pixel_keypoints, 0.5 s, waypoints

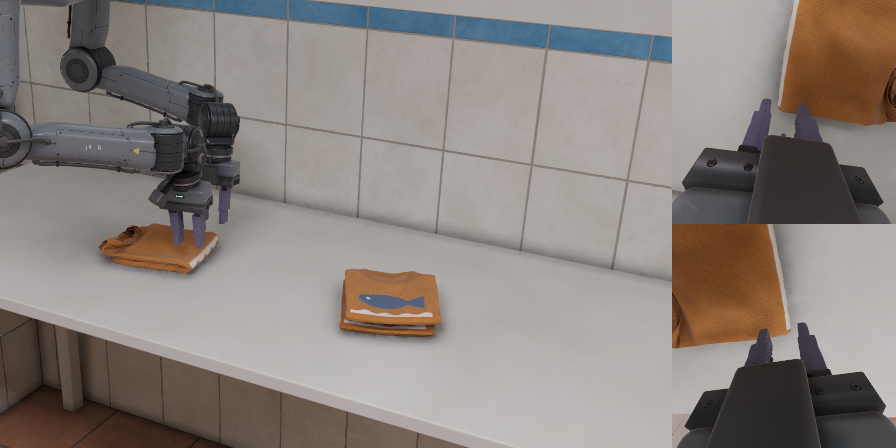R -294 29 1710, -1 87 49, 97 12 -21, 34. L -263 -17 1831, -8 97 24, -97 -13 21, 33. Base. Camera 1552, 4 -93 -37

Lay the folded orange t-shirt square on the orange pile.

R348473512339547512367553511 L378434510363512511389517510 B500500500
